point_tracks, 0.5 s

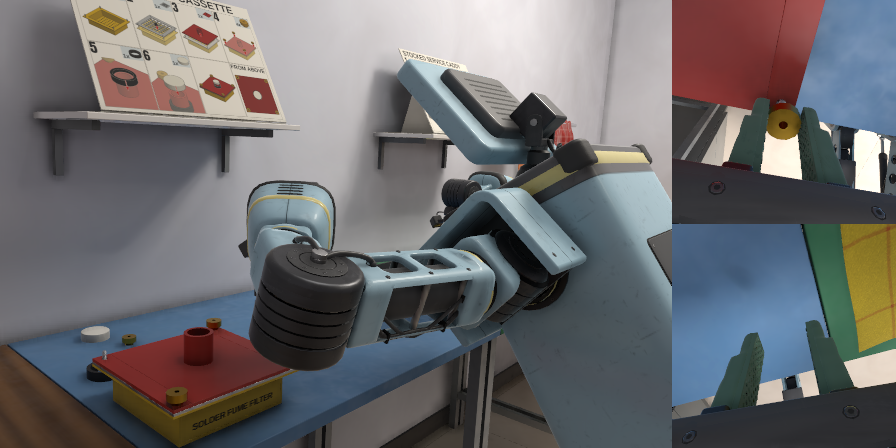R 285 136 1314, -3 99 15, 73 -8 68, 35. L -69 177 848, -4 99 15, 68 -8 73, 24. Base. Camera 410, 4 -99 -15
0: (458.2, 230.6, 1.295)
1: (448.0, 282.2, 1.295)
2: (461.7, 278.7, 1.332)
10: (292.4, 261.7, 0.830)
11: (300.5, 335.0, 0.864)
12: (279.1, 341.8, 0.831)
base: (0.000, 0.000, 0.000)

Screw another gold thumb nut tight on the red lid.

0: (458.2, 230.7, 1.295)
1: (447.9, 282.3, 1.295)
2: (461.6, 278.7, 1.332)
10: (292.9, 263.5, 0.830)
11: (299.6, 337.2, 0.862)
12: (280.9, 343.1, 0.833)
